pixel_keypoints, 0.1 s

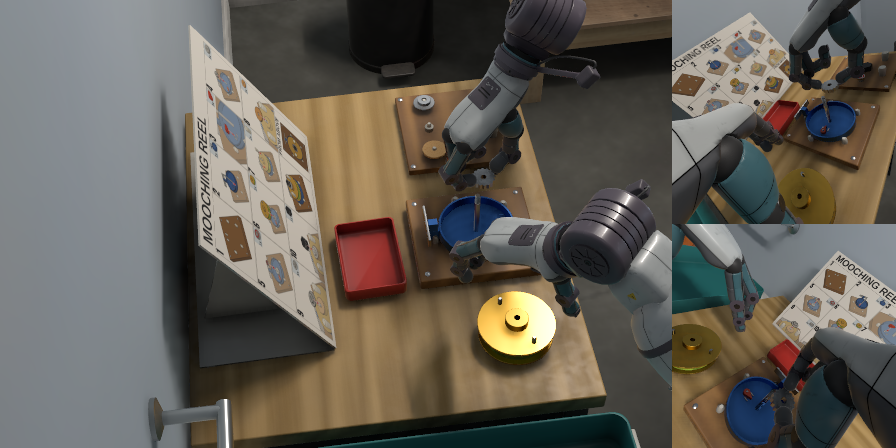R 207 -67 1605, 9 67 74, -87 41 -26, 14, tips 24 33 134, 26 80 136, 8 55 81. L 243 80 1482, 13 56 82, 85 36 -38, 119, tips 21 14 152, 30 -129 154, 6 -130 154. Camera 1311, -6 -64 -76

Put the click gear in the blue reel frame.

R640348497645437496634445498t500504498i501493497m500500498 L682514500730619500634558500t500500500i500500500m500500500
